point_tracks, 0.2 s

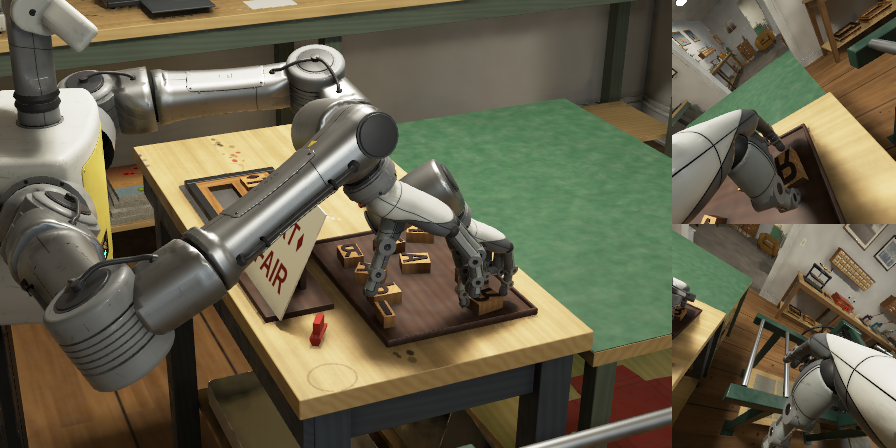R 103 70 1373, 0 90 44, 100 -4 8, 104, tips 9 -10 133, 25 112 135, 7 113 135, -11 113 131. L 243 114 1824, 0 90 44, -85 23 -47, 39, tips 12 -13 134, 16 -89 135, 7 -47 80, -11 -44 71. Base. Camera 928, 0 -90 -44
0: (421.7, 191.0, 1.320)
1: (368.6, 282.6, 1.368)
2: (468.5, 278.1, 1.377)
3: (0.009, -0.010, 0.133)
4: (0.025, 0.112, 0.135)
5: (0.007, 0.113, 0.135)
6: (-0.011, 0.113, 0.131)
10: (488.5, 226.9, 1.772)
11: (469.6, 297.8, 1.810)
12: (498.4, 288.5, 1.838)
13: (0.012, -0.013, 0.134)
14: (0.016, -0.089, 0.135)
15: (0.007, -0.047, 0.080)
16: (-0.011, -0.044, 0.071)
base: (0.000, 0.000, 0.000)

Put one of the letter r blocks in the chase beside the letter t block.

10: (488.5, 226.9, 1.772)
11: (470.8, 297.4, 1.811)
12: (497.2, 288.8, 1.837)
13: (0.013, -0.018, 0.134)
14: (0.016, -0.084, 0.135)
16: (-0.011, -0.044, 0.070)
